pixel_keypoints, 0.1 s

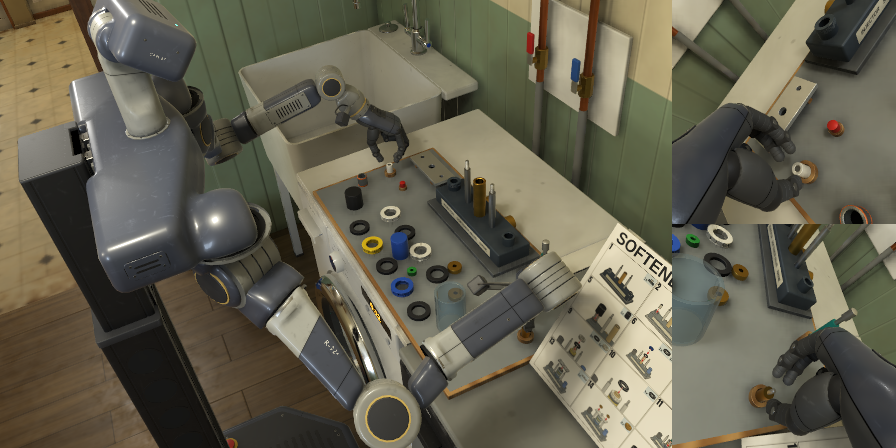R 339 165 1166, 14 76 64, 15 -66 74, 23, tips 15 28 124, 24 66 125, 6 66 125, -10 40 66, -22 39 59. L 128 -165 1609, 15 75 64, -99 7 14, 23, tips 15 -28 124, 24 -66 125, 6 -66 125, -10 -40 66, -21 -39 60. Base. Camera 1839, -15 -75 -64

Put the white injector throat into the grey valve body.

R692565500690653498688621502t500500500i500500500m500500500r500500500l500500500 L547338503541402503562400502t500500500i500500500m500500500r500500500l499500500 B500500500
